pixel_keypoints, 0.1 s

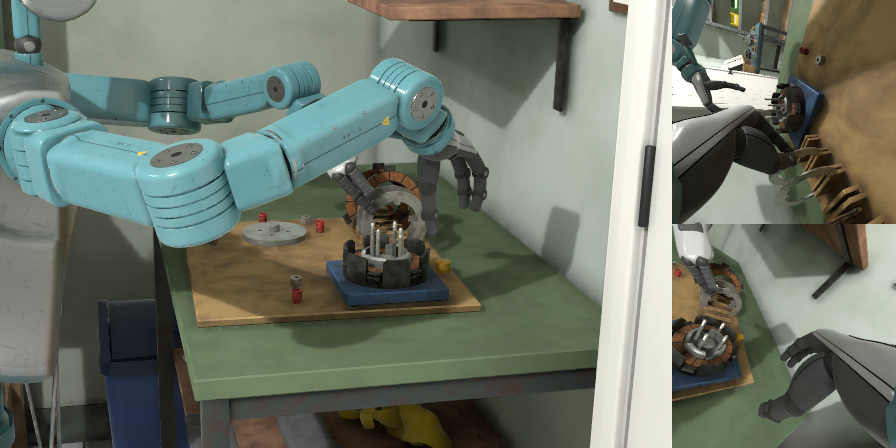R 147 -15 1439, 9 91 41, 61 -38 70, 70, tips 15 4 124, 21 89 125, 4 89 125. L 49 -28 1691, 56 75 35, -19 -29 94, 0, tips 15 -39 125, 16 -52 126, 6 -44 73. Base. Camera 561, 1 -96 -29

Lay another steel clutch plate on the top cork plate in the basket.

R608350500593502499632461501t500499500i500500500m500500500 L487371499t501489496i502510496m500500498 B500500500
